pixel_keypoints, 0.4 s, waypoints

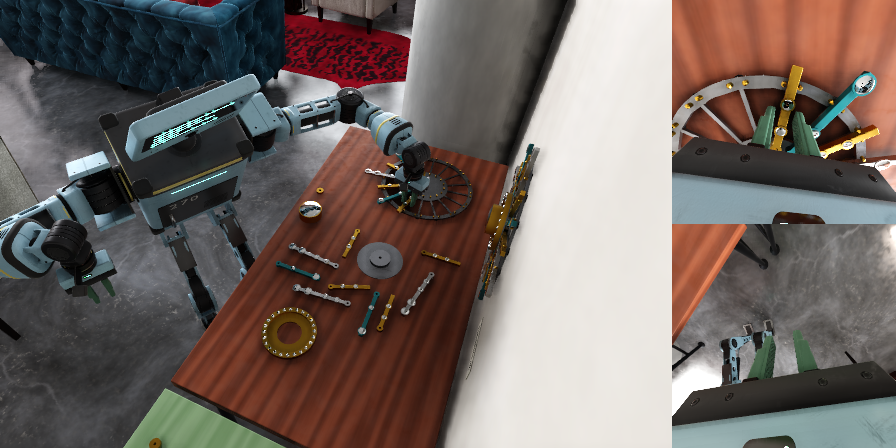R -582 177 1085, 0 68 74, -83 42 -38, 26. L 260 -84 1557, 0 67 74, -75 -49 45, 26. Base. Camera 1120, 0 -67 -74

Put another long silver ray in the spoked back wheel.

L575415474566449476576458476
